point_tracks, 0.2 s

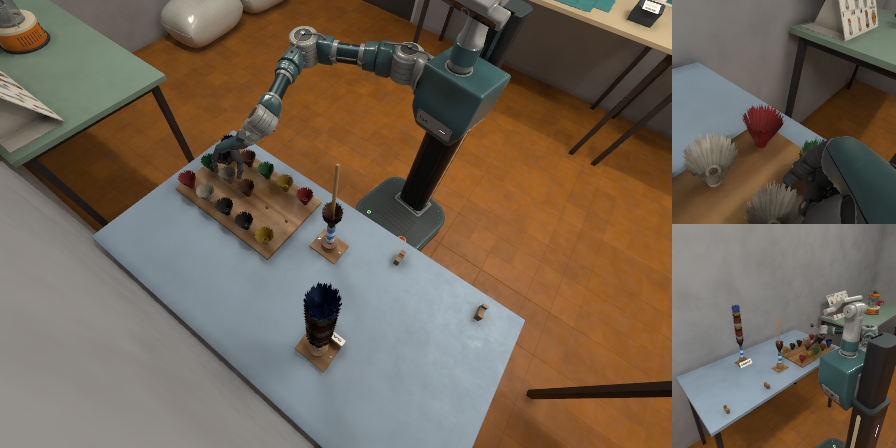R -361 -173 1046, -19 81 55, -96 -28 8, 44, tips 15 6 125, 15 87 126, 6 43 74, -10 40 66, -22 39 59. Base. Camera 898, 6 -49 -87
0: (226.7, 136.2, 0.981)
1: (235.5, 173.5, 1.044)
2: (217.7, 168.4, 1.049)
3: (0.015, 0.006, 0.125)
4: (0.015, 0.087, 0.126)
5: (0.006, 0.043, 0.074)
6: (-0.010, 0.040, 0.066)
7: (-0.022, 0.039, 0.059)
base: (0.000, 0.000, 0.000)

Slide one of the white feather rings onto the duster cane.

0: (226.7, 136.0, 0.980)
1: (235.1, 173.3, 1.044)
2: (218.1, 168.5, 1.049)
3: (0.015, 0.009, 0.125)
4: (0.015, 0.082, 0.126)
7: (-0.021, 0.040, 0.059)
